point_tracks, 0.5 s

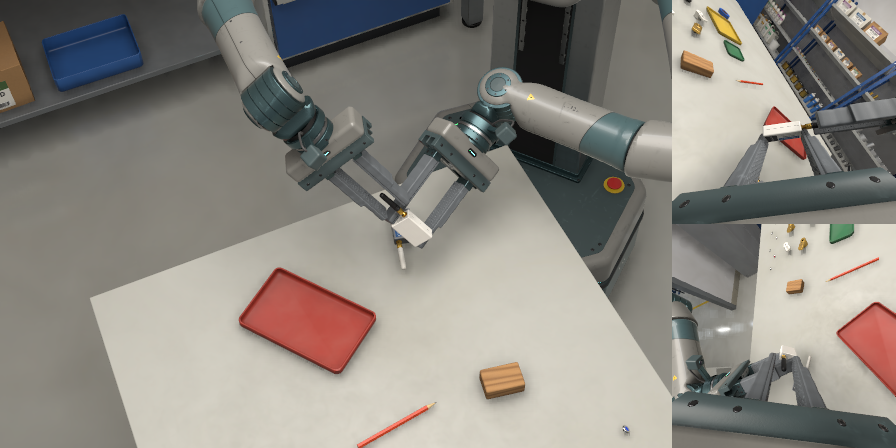R 82 -32 1684, 65 54 53, -75 53 39, 30. L 109 5 1735, -59 80 -8, -66 -54 -52, 59. Camera 1524, -7 -58 -81
0: (337.2, 156.2, 1.621)
1: (402.3, 192.9, 1.675)
2: (376.4, 210.9, 1.694)
10: (450.8, 164.7, 1.744)
11: (389.2, 212.5, 1.715)
12: (421.1, 239.9, 1.756)

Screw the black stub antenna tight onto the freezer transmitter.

0: (337.2, 156.4, 1.621)
1: (391.4, 189.4, 1.699)
2: (386.8, 215.3, 1.669)
10: (450.9, 164.5, 1.744)
11: (391.3, 214.0, 1.717)
12: (419.2, 238.0, 1.753)
